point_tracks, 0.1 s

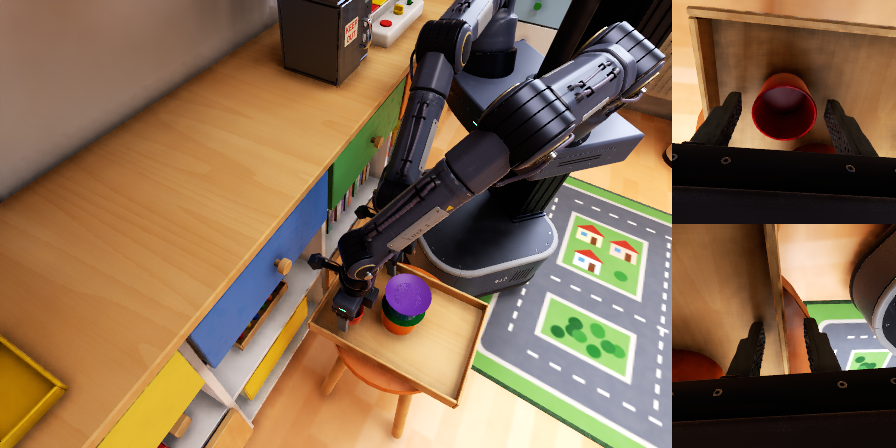R 146 99 897, 11 68 73, 48 -68 55, 36. L 36 190 805, -3 62 78, 48 -68 56, 77. Camera 1212, 3 -62 -78
0: (394.7, 231.2, 0.810)
1: (389.8, 271.9, 0.882)
2: (398.7, 255.1, 0.913)
10: (355.0, 282.3, 0.711)
11: (360.8, 291.9, 0.832)
12: (340.8, 327.5, 0.778)

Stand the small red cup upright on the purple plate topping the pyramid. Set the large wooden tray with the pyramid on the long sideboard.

0: (394.7, 231.4, 0.809)
1: (392.8, 266.6, 0.891)
2: (395.9, 260.6, 0.902)
10: (355.2, 282.1, 0.712)
11: (357.9, 297.0, 0.824)
12: (344.3, 321.2, 0.787)
